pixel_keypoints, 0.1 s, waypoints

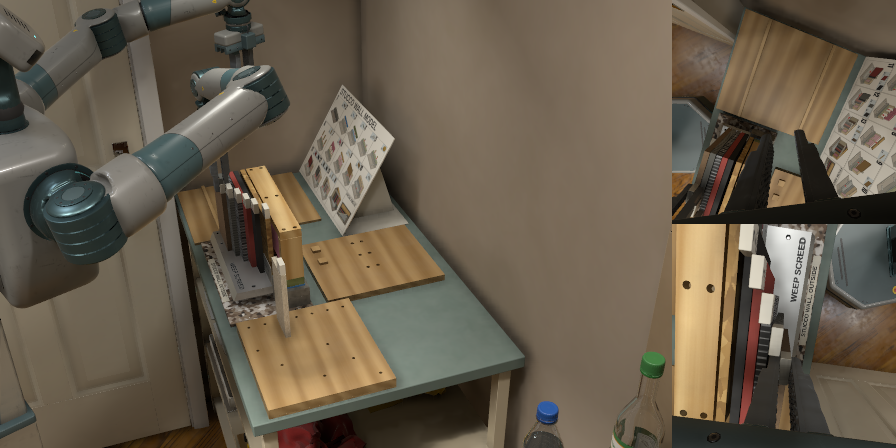R -279 -95 1989, 4 86 51, -95 19 -25, 11. L -238 -348 2136, 4 86 50, 68 -39 62, 26. Base. Camera 1146, -4 -86 -51

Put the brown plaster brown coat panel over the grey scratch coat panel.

R380373500394438501377442499 L404234500415296500402304500 B500500500
